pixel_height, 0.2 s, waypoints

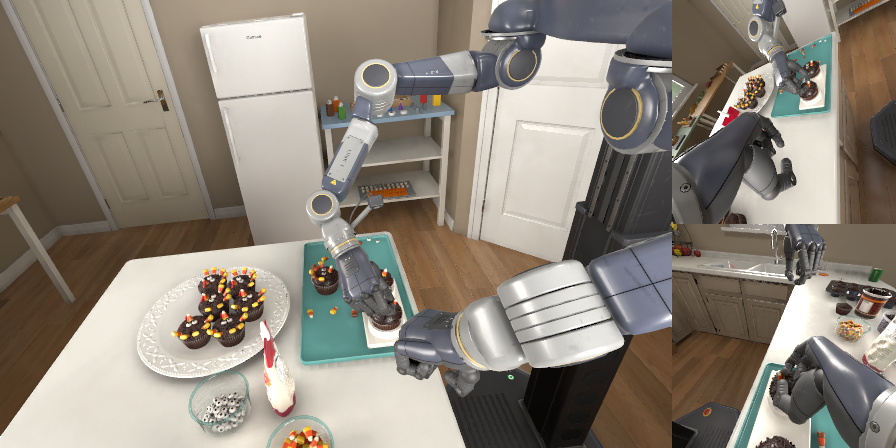R 61 512 521, 55 83 -8, -4 -7 -100, 1, tips 18 34 106, 18 56 108, 6 43 68, -10 41 61, -21 40 55. L 92 427 306, 1 100 1, 62 0 -79, 9, tips 17 -30 107, 18 -64 108, 6 -44 74, -10 -40 66, -22 -39 60. Base. Camera 575, -5 52 86, 100 10 0

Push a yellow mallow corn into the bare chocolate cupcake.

R392307061500500500499t500501499i501497498m500500500r500500501l500500500 L436374148500500500499t500500500i500500500m500500501r500500501l501500501 B500500500
